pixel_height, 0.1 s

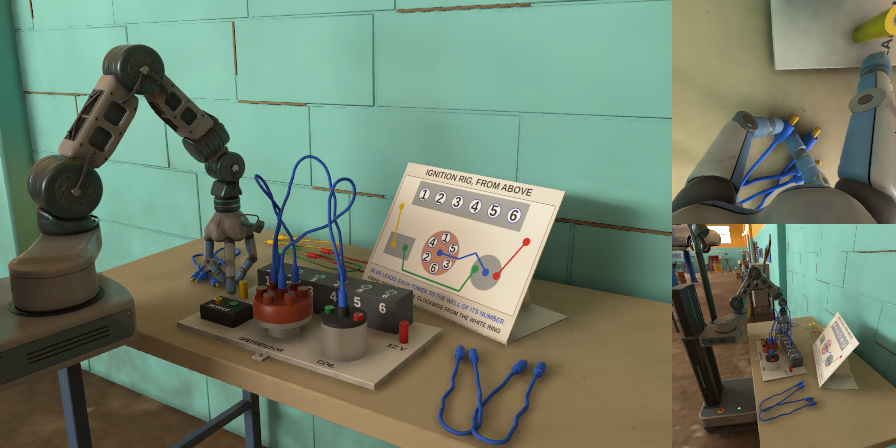R -256 523 1443, -1 100 -1, -99 -1 -15, 11, tips 0 -15 157, 119 0 143, 0 15 157, -118 0 143. Base. Camera 529, -1 27 96, 100 2 0

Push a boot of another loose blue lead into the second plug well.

R230272013500500500489t500509496i493500505m500486493r507500505 B500500500
